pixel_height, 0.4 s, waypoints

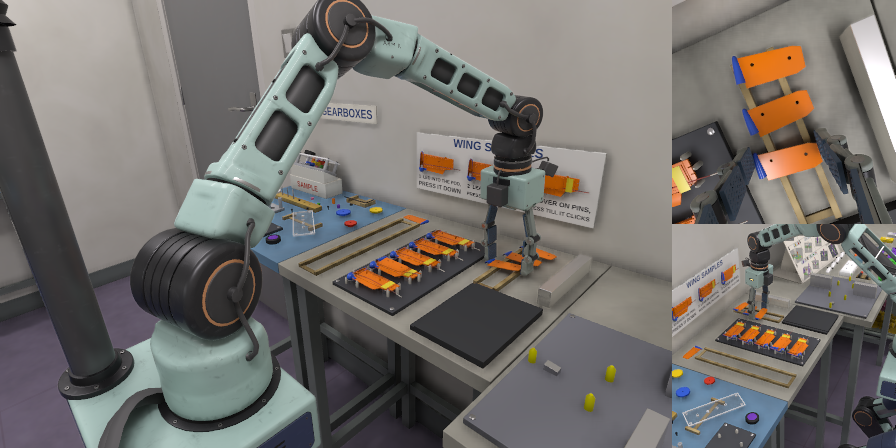R 314 404 752, 6 100 4, 55 0 -83, 70. Base. Camera 423, -3 38 92, 100 7 0

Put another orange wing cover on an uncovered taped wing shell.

R507256019500500500508 B500500500
